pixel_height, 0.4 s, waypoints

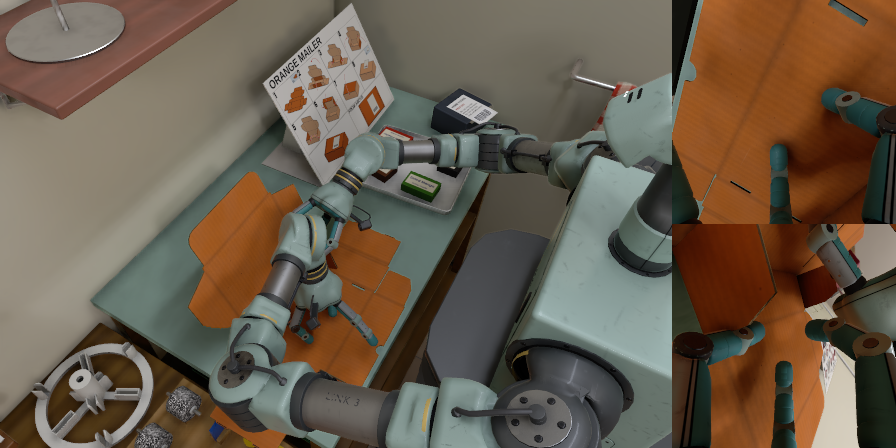R -74 826 630, -56 48 -67, -5 -83 -55, 42, tips 0 -28 146, 26 15 147, -26 15 147. L -19 913 500, 18 96 -20, -87 6 -49, 106, tips 0 45 146, 88 -51 135, -28 -23 143. Base. Camera 933, 0 76 64, 100 1 0

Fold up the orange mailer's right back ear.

R315256101504497508502t500497501i500500500m500500500 L330330008500501498508t500502501i500500500m488499504 B500500500
